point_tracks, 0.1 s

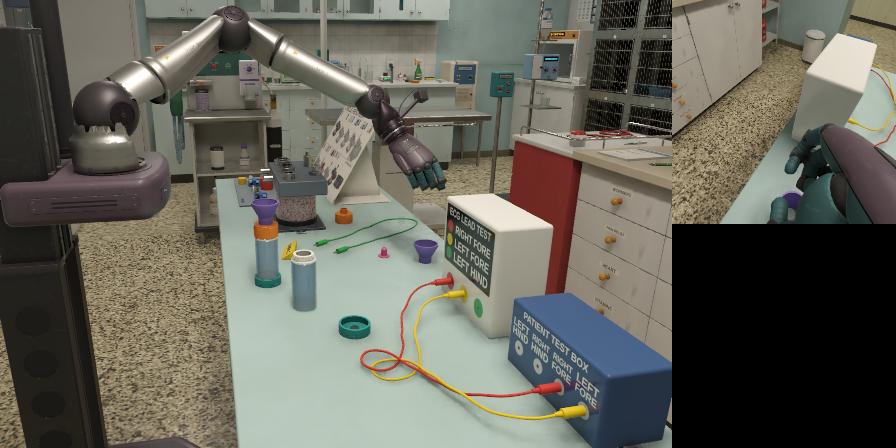R 222 -83 1267, 41 76 51, 38 37 -85, 14, tips 17 26 107, 17 68 108, 7 43 74, -10 40 66, -21 39 59. Base. Camera 486, 0 -95 -31
0: (415.5, 142.4, 1.206)
1: (429.2, 184.1, 1.282)
2: (437.2, 188.9, 1.253)
3: (0.017, 0.026, 0.107)
4: (0.017, 0.068, 0.108)
5: (0.007, 0.043, 0.074)
6: (-0.010, 0.040, 0.066)
7: (-0.021, 0.039, 0.059)
base: (0.000, 0.000, 0.000)

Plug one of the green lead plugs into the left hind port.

0: (437.8, 148.9, 1.218)
1: (439.1, 187.5, 1.309)
2: (450.8, 192.5, 1.286)
3: (0.018, 0.026, 0.106)
7: (-0.021, 0.038, 0.059)
